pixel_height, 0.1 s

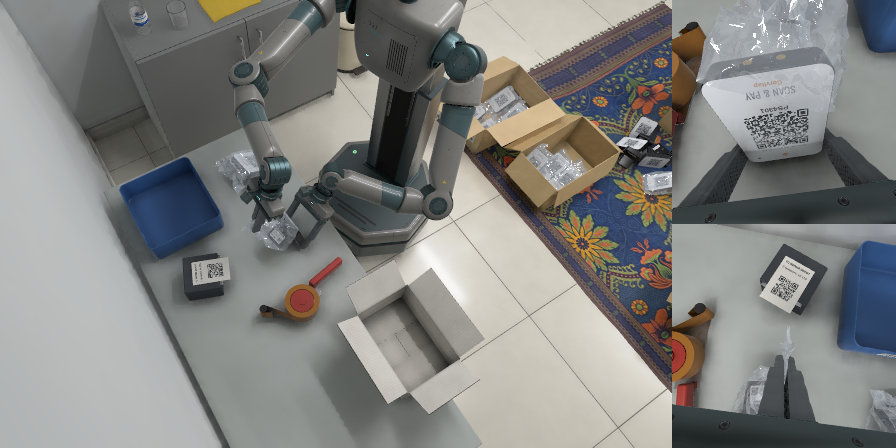R -191 1445 711, -29 94 -18, -55 0 84, 2. L -81 1604 764, -47 78 -41, -66 0 75, 96. Base. Camera 1624, 3 89 45, 100 -4 0

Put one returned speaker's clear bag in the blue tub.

R249225206498498501498 L293233020500500500484 B500500500
